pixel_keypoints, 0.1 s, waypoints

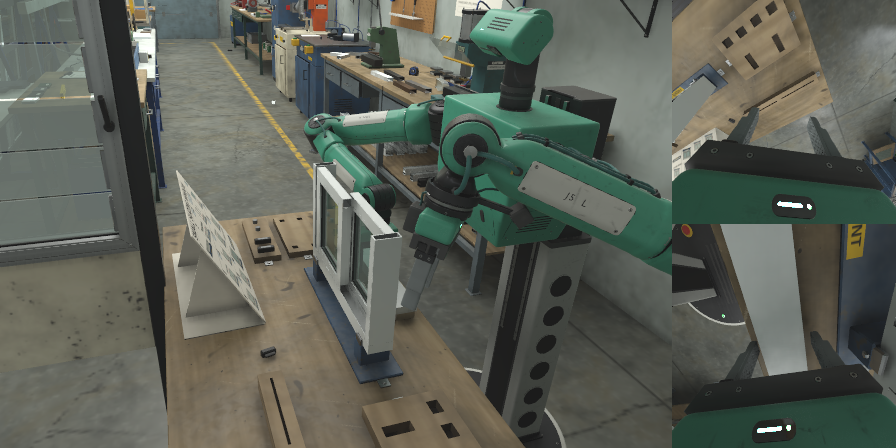R 108 118 1457, -3 90 44, -95 11 -28, 76. L 114 89 716, -25 90 36, -37 25 -89, 72. Base. Camera 1577, 2 -90 -44

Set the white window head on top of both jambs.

R539504500547558497526563503 L609477500572613499588578499 B500500500
